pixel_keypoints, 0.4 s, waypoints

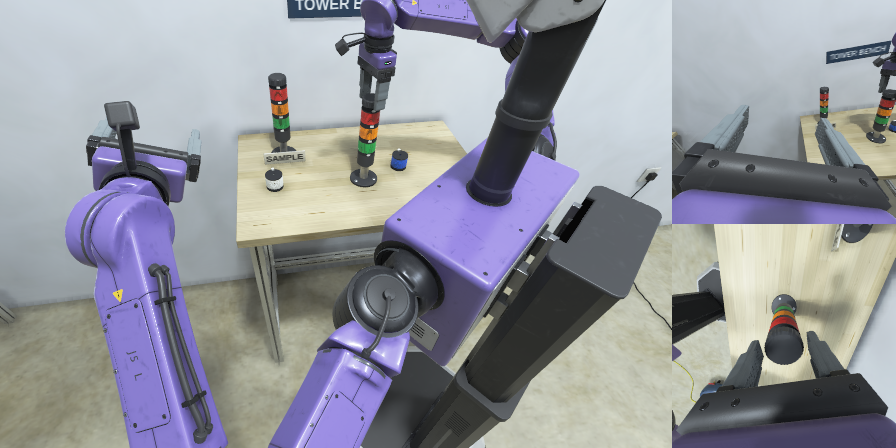R 92 -320 913, -3 70 72, -45 -65 61, 62. L -257 -128 506, -22 -66 72, 91 12 39, 94. Base. Camera 1541, 3 -69 -72

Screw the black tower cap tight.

R540239500544323501526302500 L305436500 B500500500
